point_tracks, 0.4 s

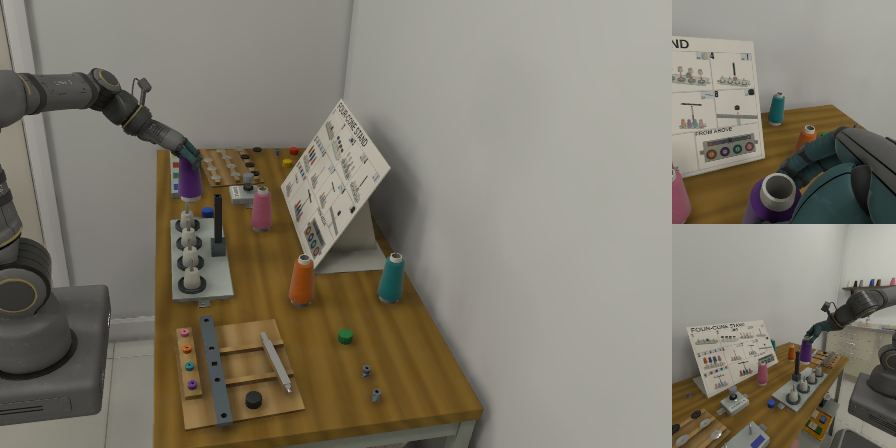R -308 -135 1254, 25 49 84, 82 35 -45, 32, tips 13 19 104, 18 62 105, 4 63 105. Base. Camera 780, 10 -86 -51
0: (158.4, 121.9, 1.154)
1: (178.2, 154.4, 1.266)
2: (195.8, 161.9, 1.242)
3: (0.013, 0.019, 0.104)
4: (0.018, 0.062, 0.105)
5: (0.004, 0.063, 0.105)
base: (0.000, 0.000, 0.000)

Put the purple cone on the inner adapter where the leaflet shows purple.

0: (157.5, 146.2, 1.181)
1: (178.6, 176.8, 1.290)
2: (191.0, 182.3, 1.274)
3: (0.015, 0.041, 0.097)
4: (0.017, 0.047, 0.101)
5: (0.004, 0.054, 0.102)
